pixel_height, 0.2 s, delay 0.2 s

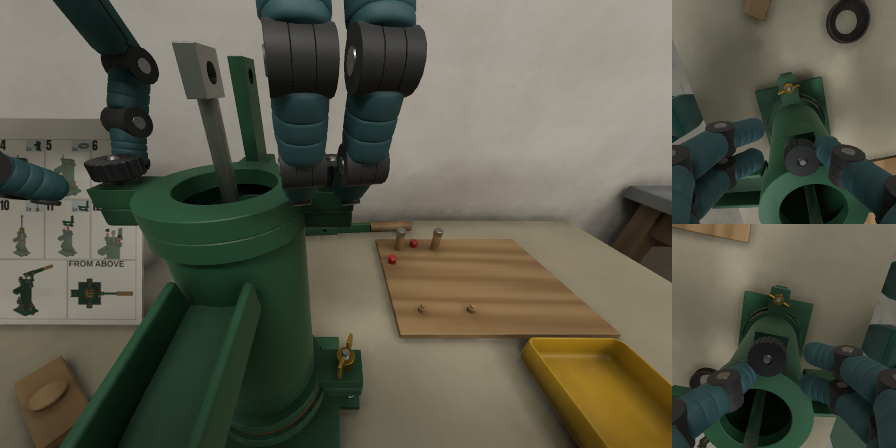R -10 34 126, -1 100 1, 24 1 -97, 28, tips 0 -26 146, 12 21 146, -12 18 146. L -140 34 129, 1 100 1, 27 -1 96, 33, tips 0 29 147, 12 -21 147, -12 -21 147. Base. Head 0 30. Camera 310, 0 50 87, 100 0 0

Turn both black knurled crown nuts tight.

R356149275499501500499t500503499i500500500m500503501 L146152275499501500492t500491497i500500500m500499500 B500499500
